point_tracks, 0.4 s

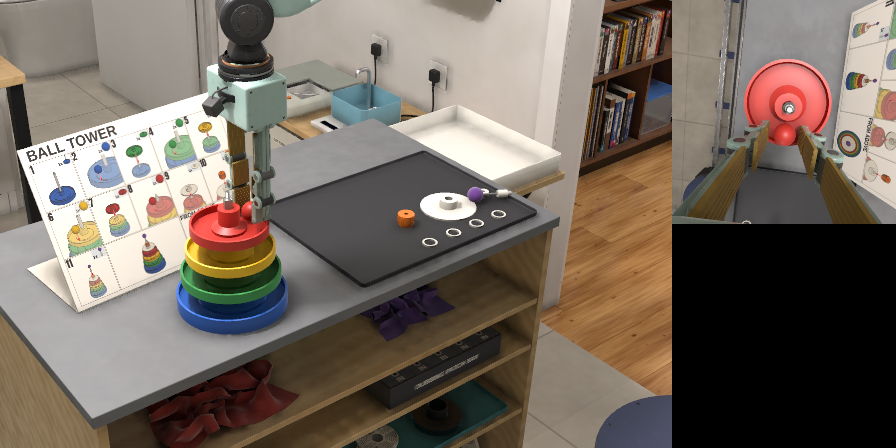R -147 -39 1729, -1 86 50, -62 -40 67, 48. Base. Camera 1888, 1 -86 -50
0: (247.6, 137.9, 1.668)
1: (261.1, 208.4, 1.706)
2: (238.9, 193.3, 1.752)
base: (0.000, 0.000, 0.000)

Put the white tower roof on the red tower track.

0: (277.5, 117.3, 1.694)
1: (291.5, 188.1, 1.728)
2: (266.3, 172.1, 1.780)
